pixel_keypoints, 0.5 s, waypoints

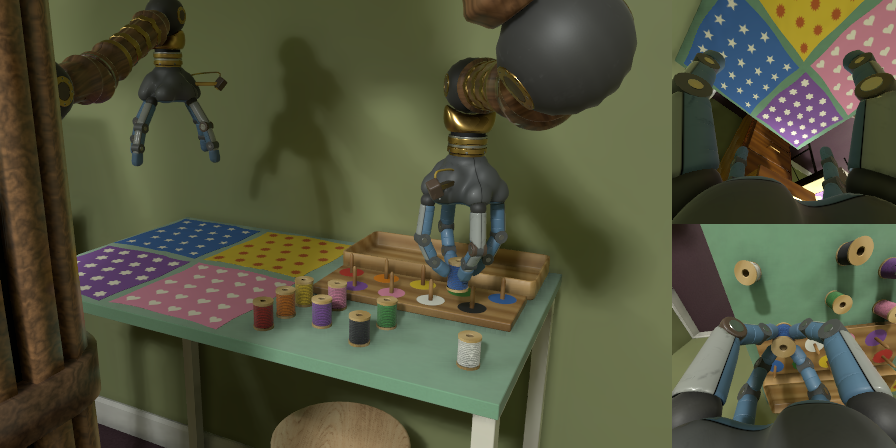R 196 67 1009, -2 97 26, -19 -26 95, 30, tips 0 -25 178, 24 0 178, 0 24 177, -25 0 178. L -355 -160 1379, -1 96 27, 89 13 -43, 195, tips 0 110 179, 110 0 179, 0 -110 179, -110 0 179. Base. Camera 1232, 0 -96 -27

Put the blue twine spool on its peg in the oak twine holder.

R654439559654547567644537550t500510495i485501493m500485493r515499493 L335307500377396500301385500 B500500500
